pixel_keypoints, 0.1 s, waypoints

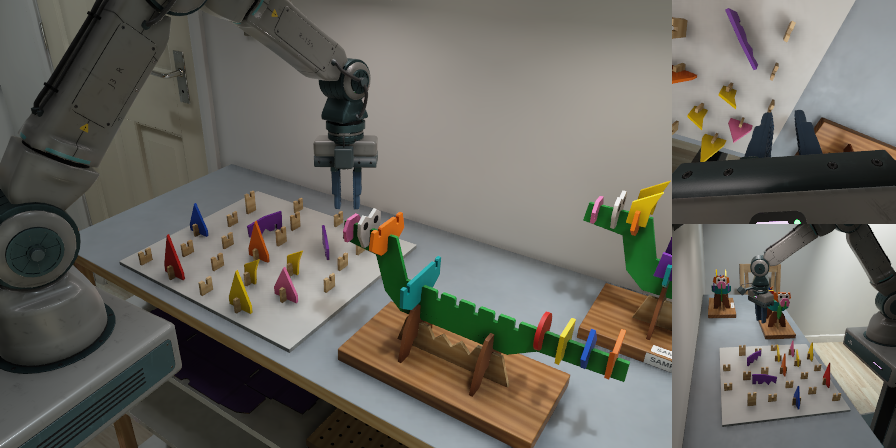R 21 -42 1089, 3 92 39, 99 2 -12, 24. Base. Camera 653, -2 -88 -48

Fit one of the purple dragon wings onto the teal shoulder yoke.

R495386573486474565508473570 B500500500
